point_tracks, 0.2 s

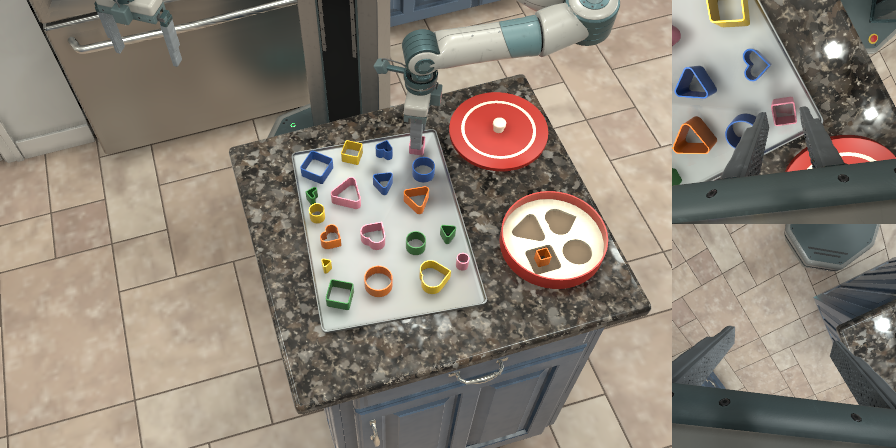R -407 -371 1738, 6 53 84, 94 25 -22, 128. L 183 -200 1801, 6 53 84, 21 -83 51, 42. Base. Camera 1481, -6 -53 -84
0: (131.5, 9.2, 1.637)
1: (116.4, 44.3, 1.755)
2: (177.4, 58.3, 1.722)
10: (418.6, 98.2, 1.700)
11: (419.1, 123.1, 1.817)
12: (414.7, 144.7, 1.785)
base: (0.000, 0.000, 0.000)

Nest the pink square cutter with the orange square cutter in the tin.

0: (131.5, 9.2, 1.637)
1: (116.4, 44.3, 1.755)
2: (177.3, 58.3, 1.722)
10: (418.4, 102.5, 1.712)
11: (418.9, 126.9, 1.829)
12: (414.6, 148.5, 1.797)
